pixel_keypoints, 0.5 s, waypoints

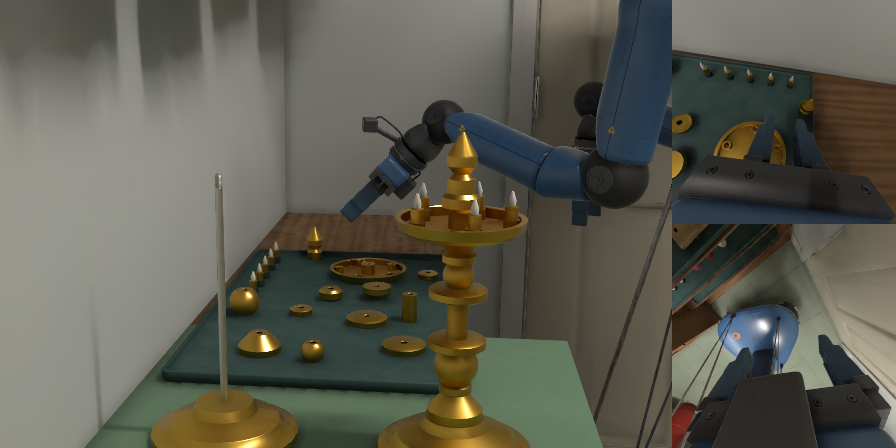R 495 -19 1834, 0 98 22, 49 -19 85, 94. L 29 -25 1637, -69 66 28, 18 -22 96, 29. Base. Camera 1230, 0 -98 -22

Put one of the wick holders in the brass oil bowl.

R752395500 L481440501435505497431514496 B500500500
